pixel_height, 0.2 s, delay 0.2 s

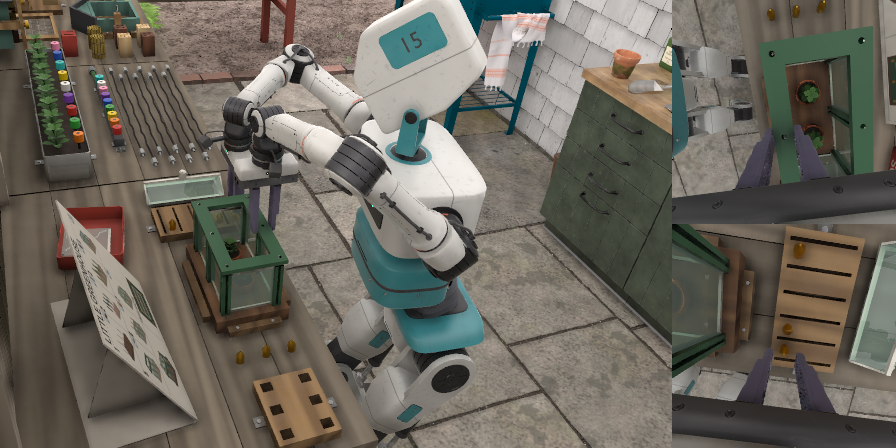R -145 1004 1466, 0 100 0, -39 0 92, 34. L -61 911 1252, 0 100 0, -92 0 -40, 30. Base. Camera 1079, 7 58 81, 99 -11 0

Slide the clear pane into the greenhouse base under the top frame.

R234202075 L262228158500500500516 B500500500
